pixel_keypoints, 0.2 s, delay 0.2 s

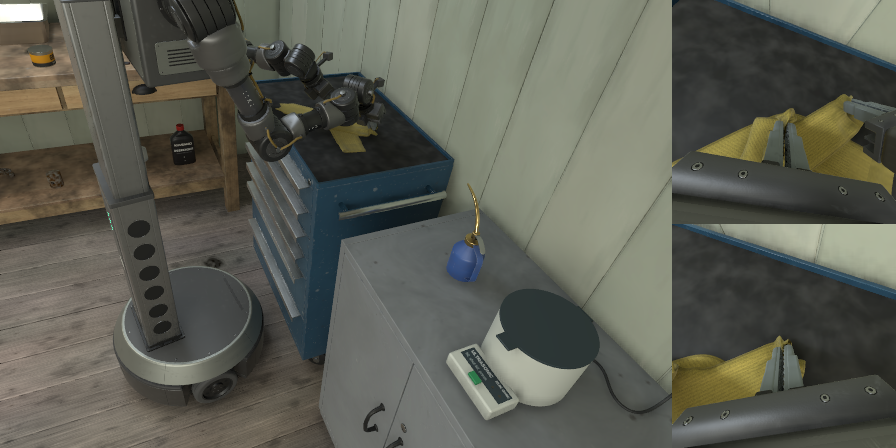R 118 -322 1520, 27 30 91, 88 31 -36, 3. L -11 -398 1537, 46 40 79, 53 59 -61, 5. Base. Camera 1343, 9 -76 -64

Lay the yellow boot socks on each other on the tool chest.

R527323500533352499537353501 L480297499502336495495327503 B500500500
